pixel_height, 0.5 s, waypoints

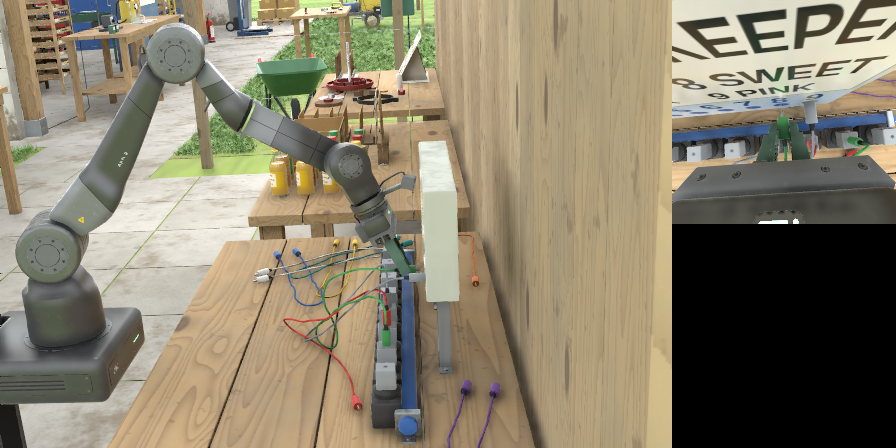R 90 594 1554, 43 90 -4, -9 0 -100, 15. Base. Camera 794, -2 31 95, 100 7 0

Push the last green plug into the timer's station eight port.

R414264200500501500485 B500500500
